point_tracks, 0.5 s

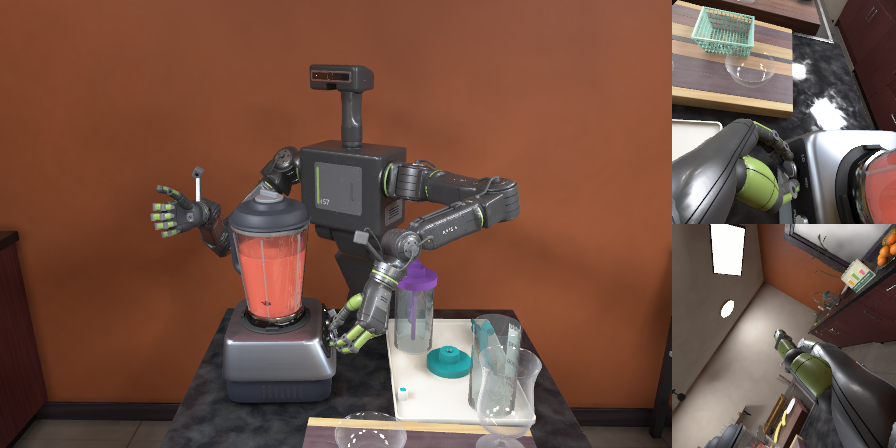R -321 -32 1206, 54 2 -84, -84 11 -54, 0, tips 64 95 79, 23 80 105, 5 85 111, -13 79 106, -32 69 91. L 0 222 1101, -71 60 37, -16 -65 74, 23, tips 16 -29 124, 23 -66 125, 7 -67 125, -10 -43 56, -22 -42 51. Base. Camera 1604, -1 -95 -31
0: (172.2, 208.7, 1.307)
1: (192.7, 208.0, 1.211)
2: (183.7, 208.9, 1.200)
3: (0.064, 0.095, 0.079)
4: (0.023, 0.080, 0.105)
5: (0.005, 0.085, 0.111)
6: (-0.013, 0.079, 0.106)
7: (-0.032, 0.069, 0.091)
10: (379.5, 301.3, 1.057)
11: (333.3, 325.5, 1.117)
12: (336.7, 342.7, 1.085)
13: (0.016, -0.029, 0.124)
14: (0.023, -0.066, 0.125)
15: (0.007, -0.067, 0.125)
16: (-0.010, -0.043, 0.056)
17: (-0.022, -0.042, 0.051)
base: (0.000, 0.000, 0.000)

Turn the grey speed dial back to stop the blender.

0: (198.3, 227.2, 1.297)
1: (226.1, 230.4, 1.210)
2: (217.9, 232.1, 1.197)
3: (0.064, 0.096, 0.079)
4: (0.023, 0.081, 0.106)
6: (-0.014, 0.078, 0.106)
10: (379.1, 300.9, 1.057)
11: (333.6, 328.3, 1.111)
12: (335.8, 339.3, 1.091)
13: (0.020, -0.049, 0.117)
14: (0.022, -0.056, 0.122)
15: (0.006, -0.055, 0.120)
16: (-0.010, -0.042, 0.056)
17: (-0.021, -0.041, 0.051)
